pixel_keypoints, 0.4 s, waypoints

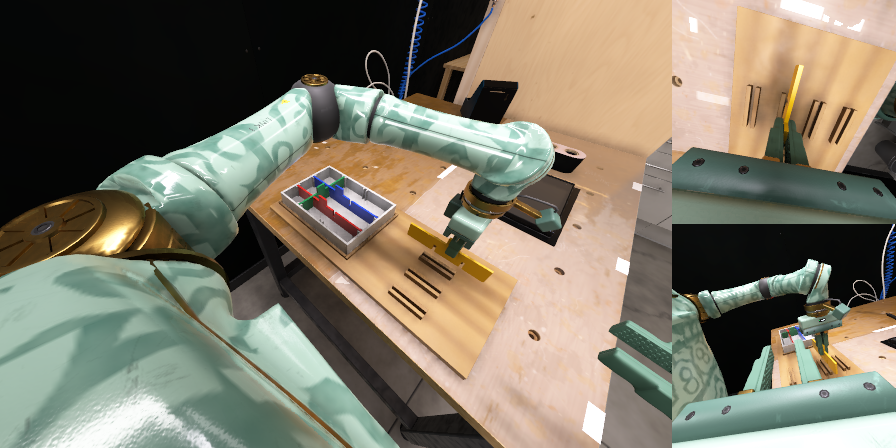R 281 121 216, -61 -59 52, 79 -45 42, 30. L 239 51 454, 1 67 74, -71 52 -47, 4. Base. Head 46 48. Camera 468, 0 -67 -74

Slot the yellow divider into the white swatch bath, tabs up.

R920889500 L634412424602496444609491434
